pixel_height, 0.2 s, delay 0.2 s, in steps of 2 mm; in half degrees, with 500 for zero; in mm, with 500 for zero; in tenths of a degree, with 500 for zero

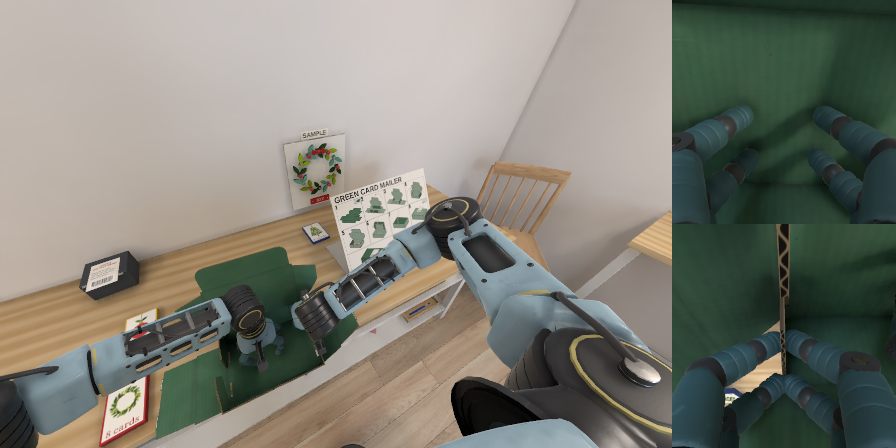R -85 588 326, -23 83 50, -92 -1 -40, 0, tips 18 -7 130, 19 6 131, -19 5 130, -19 -5 130. L -189 637 244, -1 100 2, -90 0 -44, 42, tips 18 28 132, 19 -30 132, -19 -27 131, -19 27 131. Base. Camera 1459, 0 64 77, 100 0 0

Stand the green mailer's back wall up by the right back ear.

R305311434500500499500t501517490i500472481m500475484r500524484 L249344446500502500472t500489497i500514496m500512497r500489497 B500500500
